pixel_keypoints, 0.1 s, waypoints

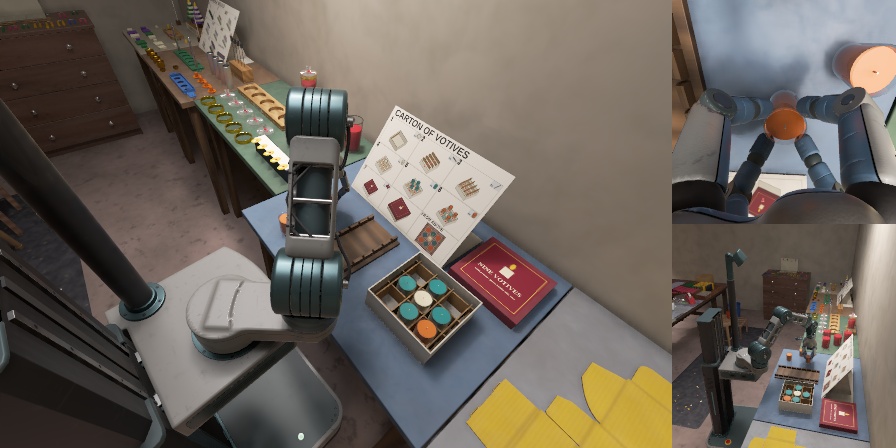R -31 -87 941, -4 68 73, 11 -72 68, 40, tips 0 -29 157, 31 0 157, 0 30 157, -28 0 157. Base. Camera 694, 4 -68 -73

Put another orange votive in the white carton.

R490403487488459493490445483t500512495i482500492m500481492r518500492 B500500499
